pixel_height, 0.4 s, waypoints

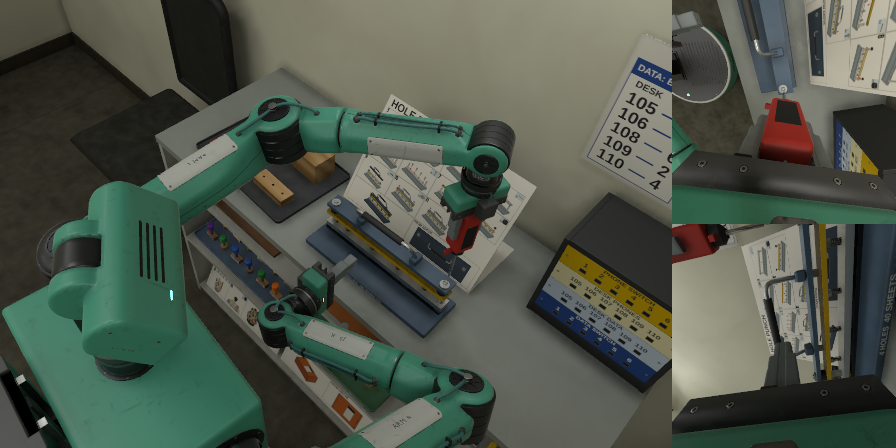R 64 988 700, 68 0 73, 0 100 0, 0. L 273 845 682, 0 100 0, 91 0 42, 42. Base. Camera 1151, 3 78 63, 100 -3 0

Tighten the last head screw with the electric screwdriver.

R349261163500500500500 L462229300500499500490 B500500500
